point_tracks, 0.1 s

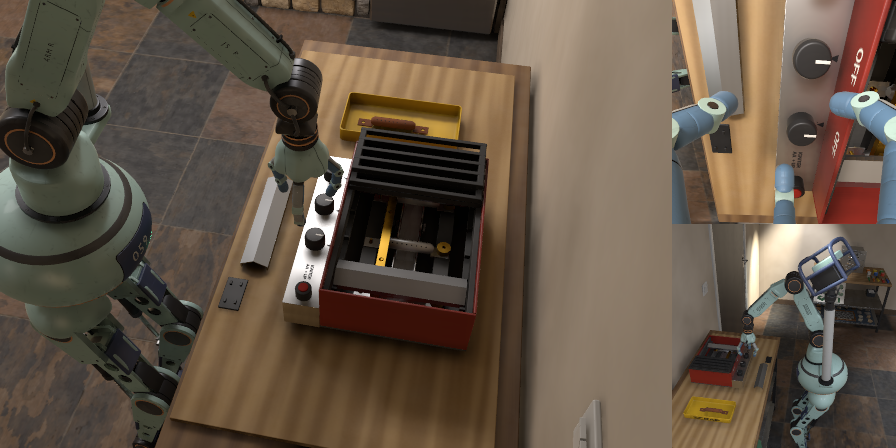R -56 -46 1261, 1 62 79, 80 47 -38, 80, tips 0 -49 147, 41 24 146, -41 25 146. Base. Camera 1954, 0 -63 -77
0: (300.2, 150.5, 1.167)
1: (282.2, 184.8, 1.280)
2: (326.0, 210.3, 1.242)
3: (0.000, -0.049, 0.147)
4: (0.041, 0.024, 0.146)
5: (-0.041, 0.025, 0.146)
base: (0.000, 0.000, 0.000)

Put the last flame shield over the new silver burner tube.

0: (278.9, 146.7, 1.214)
1: (258.6, 185.1, 1.320)
2: (308.2, 199.7, 1.297)
3: (0.000, -0.048, 0.147)
4: (0.041, 0.025, 0.146)
